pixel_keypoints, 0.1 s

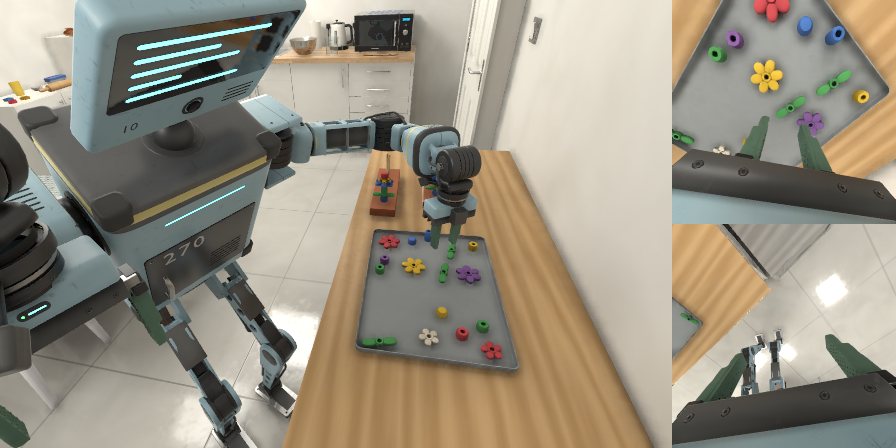R -225 139 311, 5 81 58, -64 47 -61, 110. L 266 42 829, 4 81 58, 95 -22 24, 41. Base. Camera 1429, -5 -81 -58

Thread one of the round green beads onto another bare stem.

R180587500324654500171812500 L626486453628544457606554456
